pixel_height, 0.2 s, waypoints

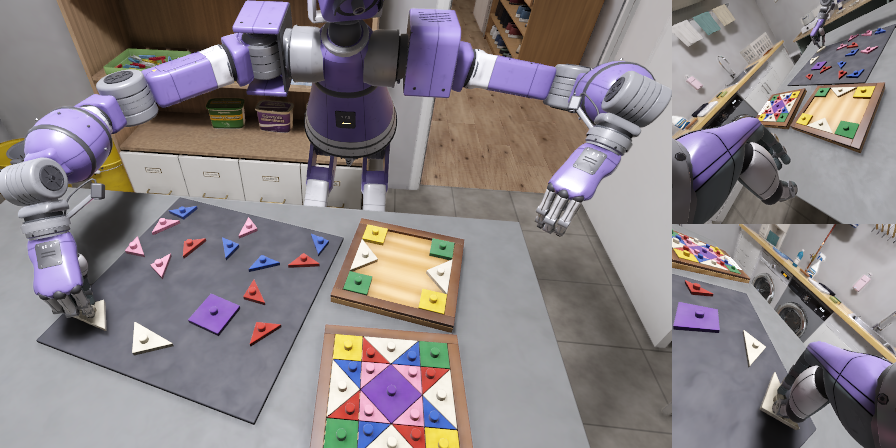R -423 590 436, 0 100 0, 34 0 -94, 2, tips 15 34 125, 17 57 127, 7 44 70, -10 40 61. L 383 488 554, 0 100 0, 73 0 68, 25, tips 15 -27 124, 21 -67 125, 4 -67 125, -12 -67 122. Base. Camera 638, 0 67 74, 100 -1 0

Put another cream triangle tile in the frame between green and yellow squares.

R123296067500501501499t501508498i501491497m500500497r500500498 L550217151501499500499t500500500i500500499m500501500r500500500 B500501500
